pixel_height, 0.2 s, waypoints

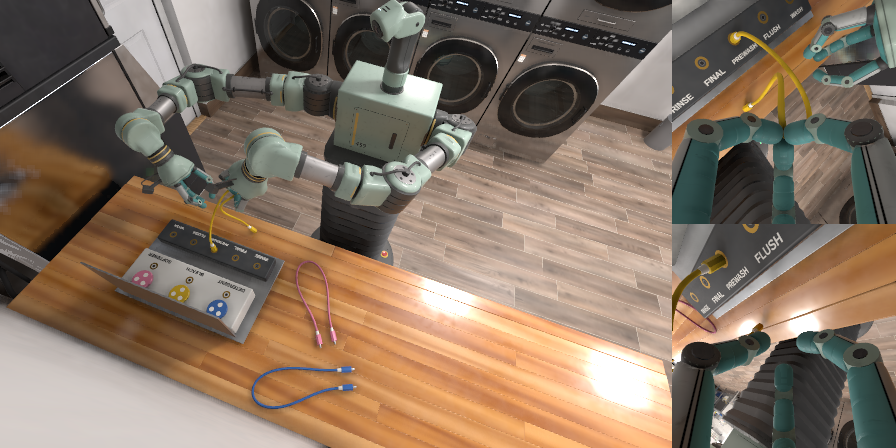R -337 754 537, 49 84 -23, -2 28 96, 28, tips 0 -22 147, 19 11 147, -19 11 147. L -207 641 475, -46 87 20, -79 -50 36, 3, tips 0 9 133, 9 -5 133, -8 -5 133. Base. Camera 866, 7 85 53, 100 -8 0

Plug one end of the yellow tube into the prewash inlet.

R203198113499500500500t500500500i501501500m500500500 L236194226500500500497t500490493i487507490m511507491 B500500500
